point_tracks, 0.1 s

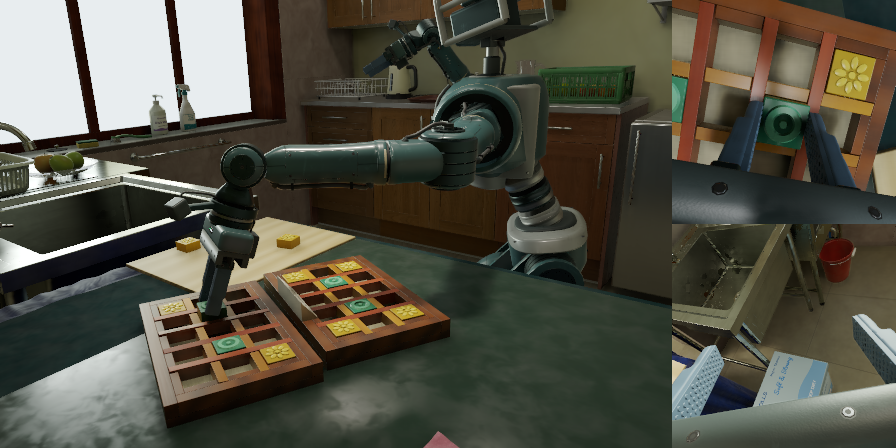R 105 -473 1639, -83 49 25, 18 -19 96, 110. L -187 114 787, -27 95 15, -42 -26 87, 36. Base. Camera 391, -4 -95 -30
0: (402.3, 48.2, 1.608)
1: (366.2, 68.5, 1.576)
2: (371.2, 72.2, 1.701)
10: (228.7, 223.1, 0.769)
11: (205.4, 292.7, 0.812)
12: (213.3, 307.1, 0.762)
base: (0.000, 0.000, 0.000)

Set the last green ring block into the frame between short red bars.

0: (401.9, 48.0, 1.607)
1: (365.7, 68.5, 1.575)
2: (370.8, 72.1, 1.700)
10: (228.5, 231.9, 0.773)
11: (208.8, 305.5, 0.800)
12: (211.6, 310.8, 0.782)
